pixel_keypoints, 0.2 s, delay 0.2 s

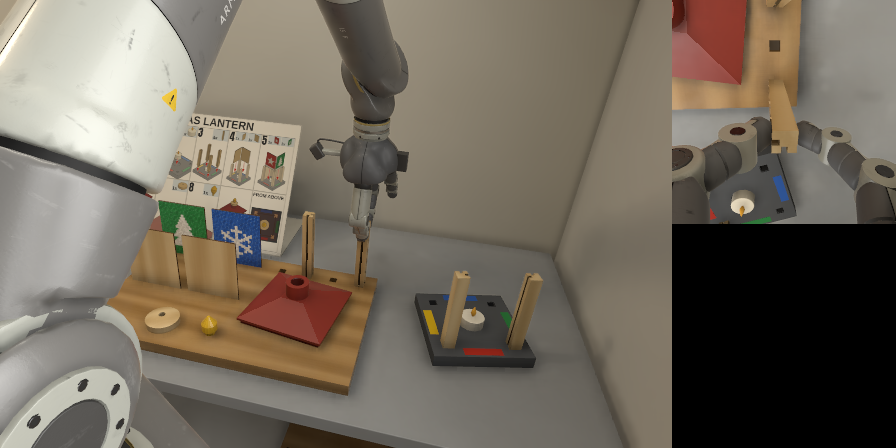R 53 1 824, -2 84 54, 27 -52 81, 14, tips 0 -20 175, 30 122 159, 0 17 177, -30 121 160. Camera 537, 5 -88 -46

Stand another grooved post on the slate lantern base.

R540381472534478481535469468t500522489i500487510m500466483r500488510
